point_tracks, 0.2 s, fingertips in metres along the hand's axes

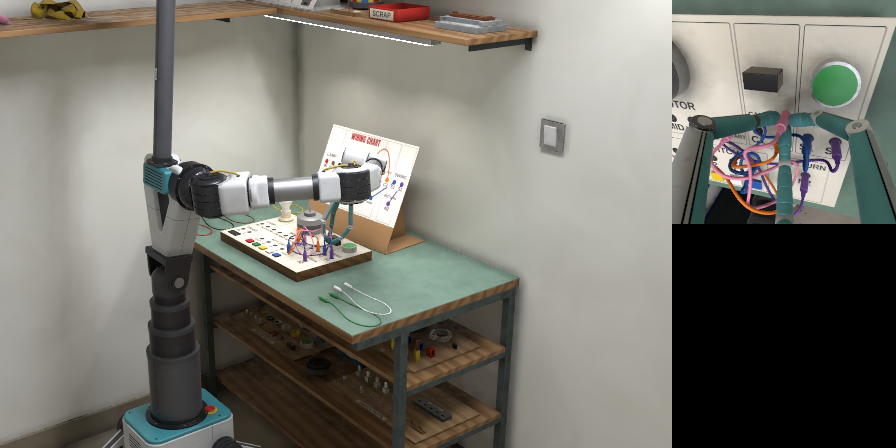R -19 52 2939, -27 89 37, 15 42 -89, 6, tips 0 -11 199, 7 7 199, -6 5 198. Base. Camera 1935, 0 -94 -34
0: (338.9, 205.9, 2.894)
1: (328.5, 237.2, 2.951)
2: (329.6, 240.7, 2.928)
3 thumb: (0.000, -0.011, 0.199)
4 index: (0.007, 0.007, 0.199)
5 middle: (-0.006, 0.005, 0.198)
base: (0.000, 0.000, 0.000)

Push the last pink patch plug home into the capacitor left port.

0: (338.8, 205.9, 2.895)
1: (328.5, 237.7, 2.948)
2: (329.4, 240.3, 2.930)
3 thumb: (0.000, 0.000, 0.196)
4 index: (-0.006, -0.003, 0.193)
5 middle: (0.004, -0.002, 0.193)
